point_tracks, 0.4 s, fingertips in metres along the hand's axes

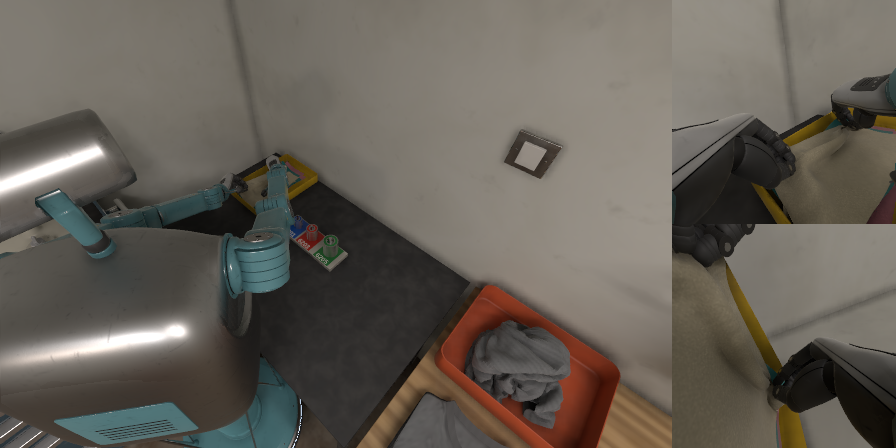R -236 -230 1328, 18 8 98, -48 -86 16, 0, tips 15 44 122, 21 54 124, 4 56 124. L -366 -143 1253, 45 19 87, 40 83 -39, 0, tips 15 -43 122, 21 -54 124, 4 -55 123. Base. Camera 903, 1 -65 -76
0: (268.5, 161.3, 1.210)
1: (280.6, 170.9, 1.327)
2: (278.5, 167.0, 1.330)
3 thumb: (0.015, 0.044, 0.122)
4 index: (0.021, 0.054, 0.124)
5 middle: (0.004, 0.056, 0.124)
10: (221.0, 177.8, 1.148)
11: (244.7, 189.2, 1.249)
12: (243.2, 185.3, 1.257)
13 thumb: (0.015, -0.043, 0.122)
14 index: (0.021, -0.054, 0.124)
15 middle: (0.004, -0.055, 0.123)
base: (0.000, 0.000, 0.000)

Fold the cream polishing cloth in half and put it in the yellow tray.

0: (268.9, 160.2, 1.205)
1: (280.9, 169.9, 1.321)
2: (278.8, 166.0, 1.324)
3 thumb: (0.016, 0.045, 0.121)
4 index: (0.021, 0.052, 0.123)
5 middle: (0.004, 0.055, 0.124)
10: (220.7, 176.4, 1.141)
11: (244.5, 188.0, 1.242)
12: (243.1, 184.0, 1.250)
13 thumb: (0.016, -0.045, 0.121)
14 index: (0.021, -0.051, 0.123)
15 middle: (0.004, -0.056, 0.124)
